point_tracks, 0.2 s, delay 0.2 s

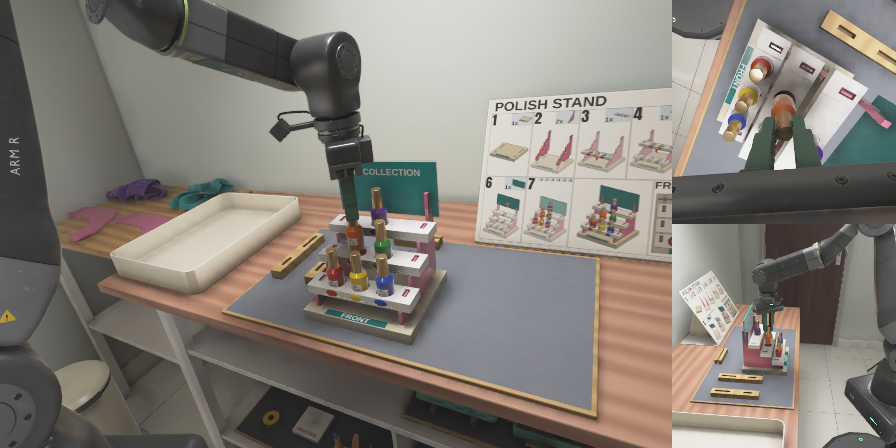R 25 -22 654, 16 90 41, -4 -41 91, 15. Base. Camera 436, -16 -90 -41
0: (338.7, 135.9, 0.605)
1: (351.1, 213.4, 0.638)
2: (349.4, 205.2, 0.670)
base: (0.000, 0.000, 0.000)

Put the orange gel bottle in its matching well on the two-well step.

0: (339.8, 141.5, 0.608)
1: (351.7, 216.2, 0.649)
2: (350.3, 211.4, 0.667)
